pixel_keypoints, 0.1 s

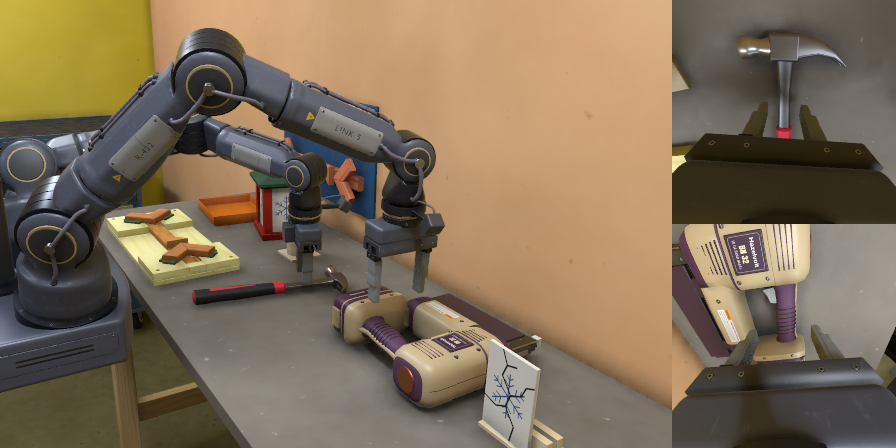R 99 106 1014, -4 94 35, -88 13 -46, 76. L -68 102 1329, -3 93 38, 26 37 -89, 45. Base. Camera 1411, 1 -95 -31

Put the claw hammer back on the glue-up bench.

R565492500583588500534603500 L464460485468553476459527494
